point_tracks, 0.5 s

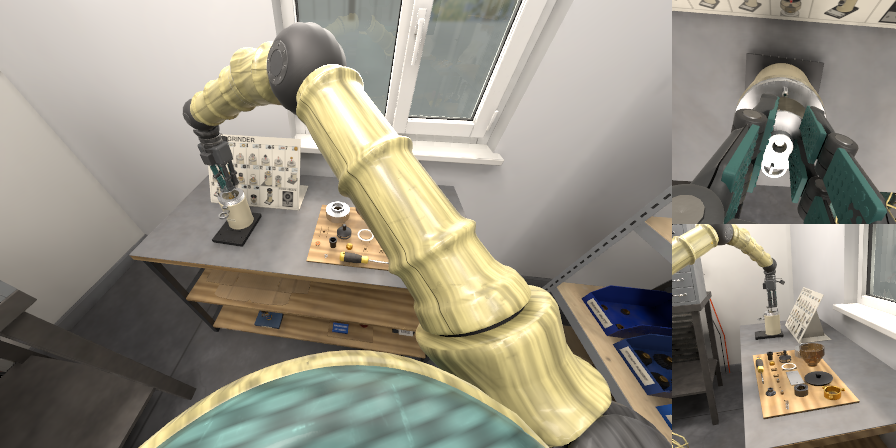R -390 -152 811, 0 71 71, 94 24 -25, 21. Camera 665, 0 -71 -70
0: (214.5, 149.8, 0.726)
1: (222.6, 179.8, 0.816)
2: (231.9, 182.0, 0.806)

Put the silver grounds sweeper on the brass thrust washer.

0: (216.0, 154.0, 0.736)
1: (223.7, 183.7, 0.824)
2: (232.9, 184.8, 0.819)
